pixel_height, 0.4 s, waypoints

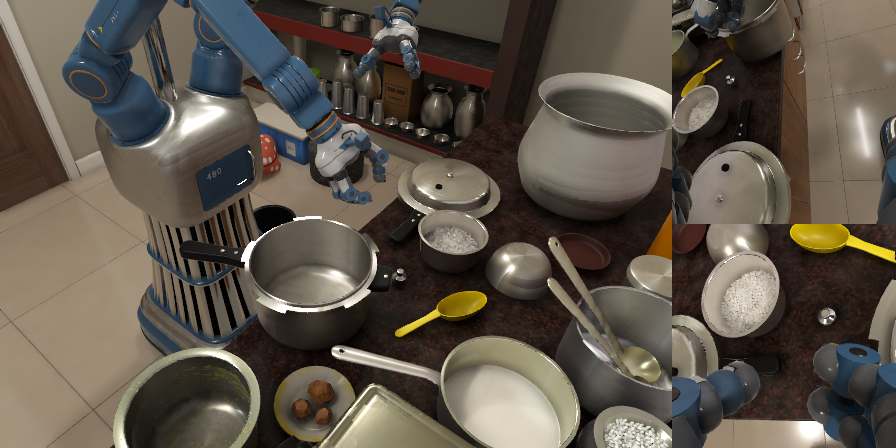R 57 489 701, 60 78 -16, -65 37 -66, 29, tips 0 -26 114, 15 26 116, -15 26 116. L 112 416 1051, -31 57 -76, -79 29 54, 115, tips 0 72 116, 15 -71 117, -15 -71 117. Camera 675, 0 64 77, 100 0 0

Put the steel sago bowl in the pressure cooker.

R404207124514537507504t500497502i500502501m500502501 L385068259500500500500
